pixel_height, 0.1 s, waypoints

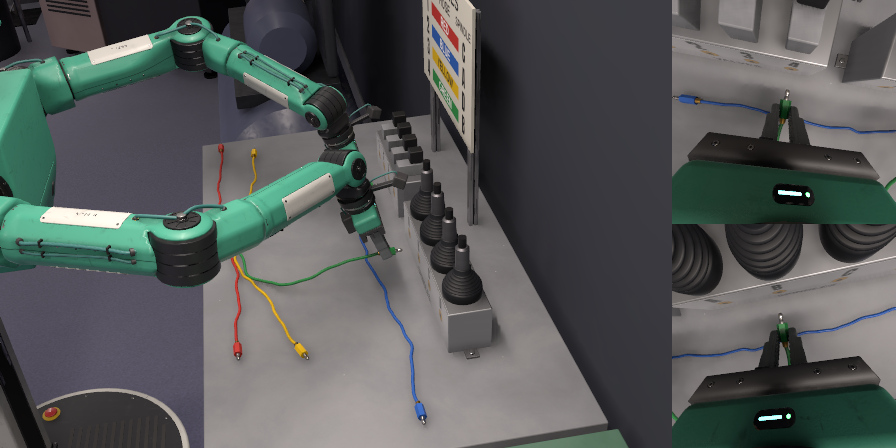R 17 959 1322, 33 94 5, 13 1 -99, 15. L -17 958 1574, 33 94 4, 13 -1 -99, 15. Base. Camera 1035, -5 56 83, 100 8 0

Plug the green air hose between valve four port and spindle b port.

R389254061500501500485 L367188062500500500486 B500500500
